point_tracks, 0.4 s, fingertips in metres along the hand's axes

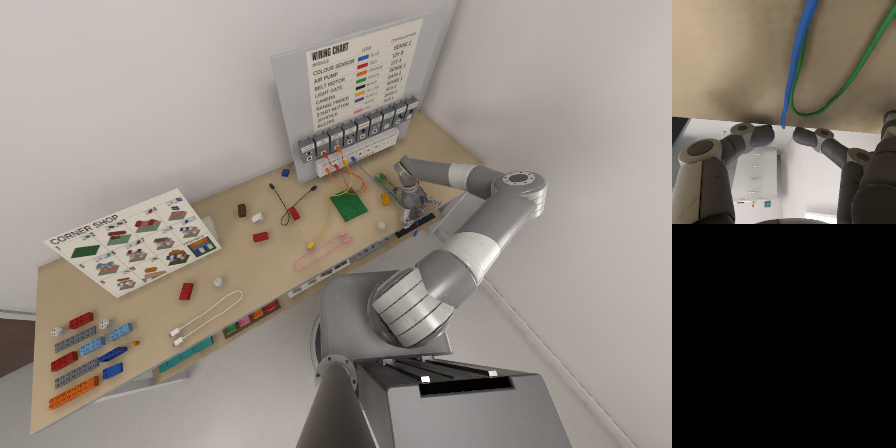R 376 -27 1049, 36 69 63, 75 -61 24, 22, tips 0 -24 158, 30 125 157, 0 21 160, -30 125 157. Base. Head -4 62. Camera 924, 0 -47 -88
0: (411.6, 197.7, 0.974)
1: (412.2, 219.8, 1.044)
2: (418.2, 214.5, 1.054)
3 thumb: (0.000, -0.024, 0.158)
4 index: (0.030, 0.125, 0.157)
5 middle: (0.000, 0.021, 0.160)
6 ring: (-0.030, 0.125, 0.157)
base: (0.000, 0.000, 0.000)
head: (-0.070, 1.081)

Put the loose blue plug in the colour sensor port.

0: (411.2, 198.5, 0.979)
1: (411.9, 220.4, 1.050)
2: (417.7, 215.1, 1.060)
head: (-0.068, 1.081)
